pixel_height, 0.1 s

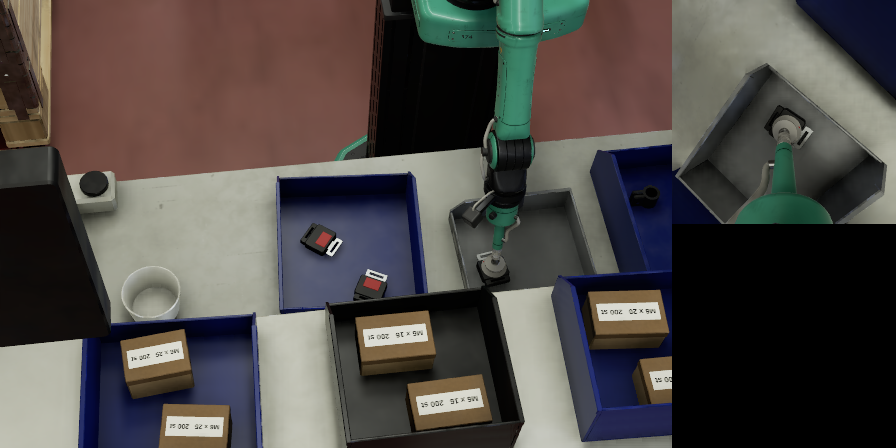R 302 1728 964, 1 96 -29, -78 19 59, 0. Camera 1742, 1 85 52, 100 -1 0

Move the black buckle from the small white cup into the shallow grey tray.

R492273012499500499540
